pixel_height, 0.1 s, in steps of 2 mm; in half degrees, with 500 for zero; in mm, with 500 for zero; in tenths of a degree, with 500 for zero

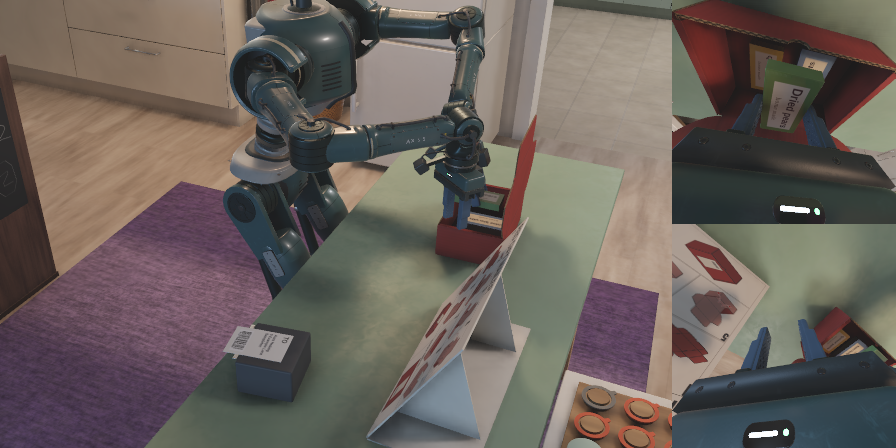R 252 834 1356, 0 100 0, -46 0 89, 40. L 348 917 1594, 31 94 -14, 41 0 91, 55. Base. Camera 1812, 0 53 85, 100 0 0

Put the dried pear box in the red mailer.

R454216489 L479196445500499500490 B500500500
